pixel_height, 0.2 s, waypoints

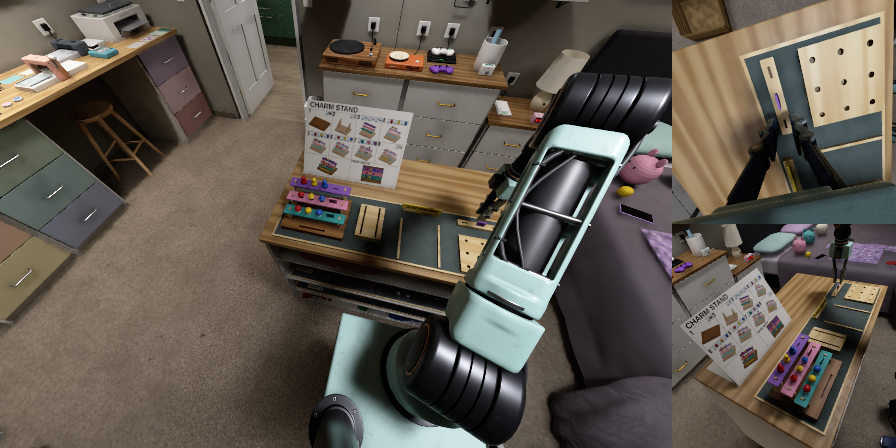R 519 634 475, 0 100 0, -24 0 -97, 22. Base. Camera 731, 0 83 56, 100 0 0

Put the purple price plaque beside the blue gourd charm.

R485217073500500499500 B500500500
